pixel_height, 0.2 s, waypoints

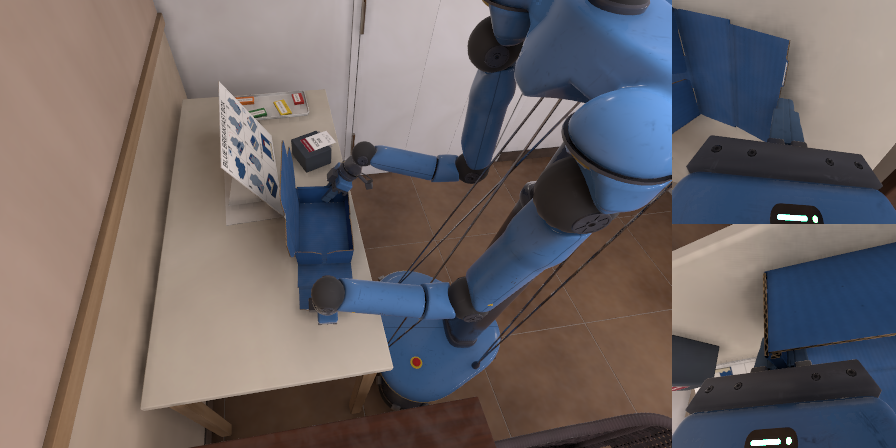R -9 966 832, -52 86 -3, 6 0 -100, 13. L -2 967 412, -1 97 23, 6 23 -97, 0. Base. Camera 1002, 2 80 59, 100 -3 0

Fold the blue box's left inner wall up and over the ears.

R325195035499500500491 L325306050520500502500 B500500500
